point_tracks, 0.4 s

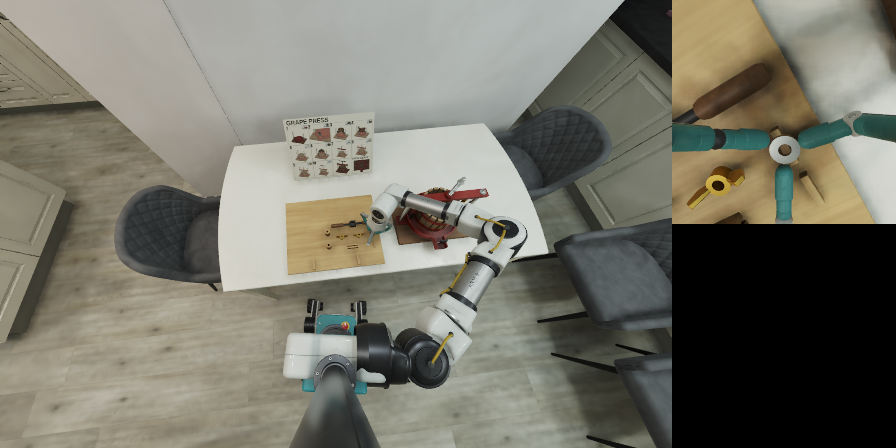R 171 53 1077, 0 39 92, 60 74 -31, 27, tips 0 -20 167, 17 10 168, -17 10 168. Base. Camera 1772, 0 -39 -92
0: (374.6, 224.6, 0.966)
1: (367.4, 230.4, 1.084)
2: (373.8, 237.8, 1.070)
3: (0.000, -0.020, 0.167)
4: (0.017, 0.010, 0.168)
5: (-0.017, 0.010, 0.168)
base: (0.000, 0.000, 0.000)

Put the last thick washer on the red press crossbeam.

0: (374.6, 224.6, 0.966)
1: (368.2, 231.3, 1.083)
2: (373.0, 236.9, 1.071)
3: (0.000, -0.012, 0.167)
4: (0.014, 0.008, 0.168)
5: (-0.014, 0.008, 0.168)
